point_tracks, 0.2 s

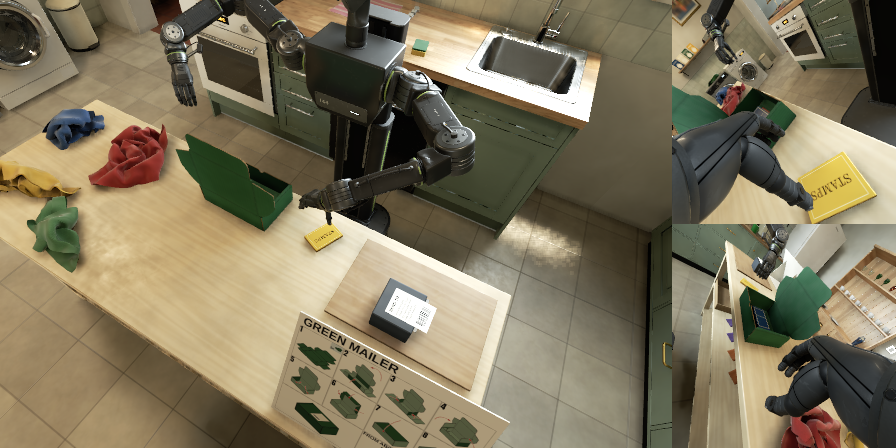R -494 -430 1231, -1 69 73, 32 69 -65, 35, tips 12 15 105, 18 63 105, 4 63 105, -11 63 102, -23 66 92. L -51 -34 1058, -5 58 81, 68 61 -40, 79, tips 12 7 104, 18 -85 105, 3 -86 105, -11 -86 102, -23 -83 89. Base. Camera 1769, 5 -59 -81
0: (181.4, 63.5, 1.144)
1: (191.5, 95.1, 1.249)
2: (192.6, 102.4, 1.213)
3: (0.012, 0.015, 0.105)
4: (0.018, 0.063, 0.105)
5: (0.004, 0.063, 0.105)
6: (-0.011, 0.063, 0.102)
7: (-0.023, 0.066, 0.092)
10: (318.3, 184.3, 0.961)
11: (329.2, 221.6, 1.038)
12: (307.0, 201.6, 1.078)
13: (0.012, 0.007, 0.104)
14: (0.018, -0.085, 0.105)
15: (0.003, -0.086, 0.105)
16: (-0.011, -0.086, 0.102)
17: (-0.023, -0.083, 0.089)
base: (0.000, 0.000, 0.000)

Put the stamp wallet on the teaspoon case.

0: (181.4, 63.6, 1.144)
1: (191.5, 95.1, 1.249)
2: (192.5, 102.5, 1.213)
4: (0.018, 0.063, 0.106)
5: (0.004, 0.064, 0.105)
6: (-0.011, 0.064, 0.103)
10: (324.1, 191.3, 0.964)
11: (333.5, 229.0, 1.039)
12: (313.5, 206.9, 1.083)
13: (0.012, 0.010, 0.104)
14: (0.018, -0.088, 0.105)
15: (0.003, -0.089, 0.105)
16: (-0.010, -0.089, 0.102)
17: (-0.023, -0.087, 0.087)
